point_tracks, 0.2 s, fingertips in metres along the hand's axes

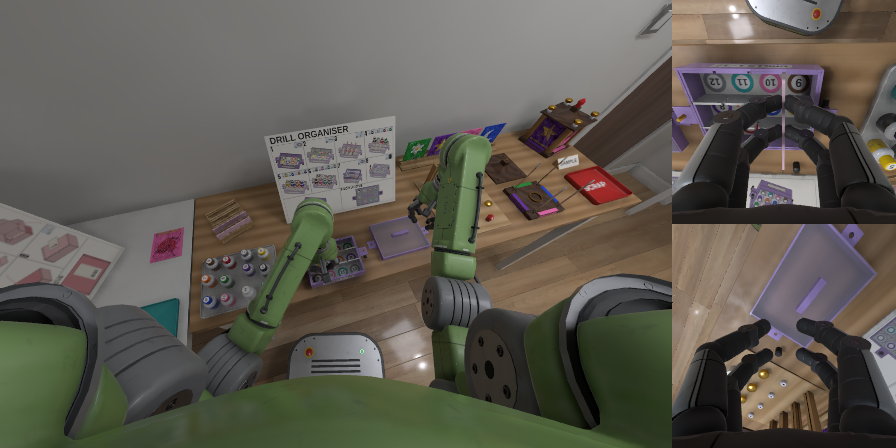R 270 -15 685, 0 52 85, -80 -51 32, 26, tips 18 -21 146, 18 21 147, -18 21 147, -18 -21 147. L -43 117 664, 1 48 88, -97 22 -11, 0, tips 19 5 146, 18 -7 146, -18 -6 146, -18 6 146. Base. Camera 697, 0 -53 -85
0: (438.6, 193.2, 0.583)
1: (430.3, 222.0, 0.678)
2: (416.4, 214.5, 0.693)
3 thumb: (0.018, -0.021, 0.146)
4 index: (0.018, 0.021, 0.147)
5 middle: (-0.018, 0.021, 0.147)
6 ring: (-0.018, -0.021, 0.147)
10: (317.3, 246.7, 0.558)
11: (317.2, 263.3, 0.662)
12: (323.8, 261.7, 0.665)
13 thumb: (0.019, 0.005, 0.146)
14 index: (0.018, -0.007, 0.146)
15 middle: (-0.018, -0.006, 0.146)
16 ring: (-0.018, 0.006, 0.146)
base: (0.000, 0.000, 0.000)

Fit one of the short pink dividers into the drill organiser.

0: (438.6, 193.2, 0.583)
1: (430.3, 222.1, 0.678)
2: (416.4, 214.5, 0.693)
3 thumb: (0.018, -0.021, 0.147)
4 index: (0.018, 0.022, 0.147)
5 middle: (-0.018, 0.022, 0.147)
10: (316.9, 246.8, 0.562)
11: (317.1, 263.6, 0.666)
12: (323.7, 262.0, 0.668)
13 thumb: (0.019, -0.022, 0.128)
14 index: (0.018, 0.031, 0.118)
15 middle: (-0.018, 0.031, 0.119)
16 ring: (-0.018, -0.031, 0.119)
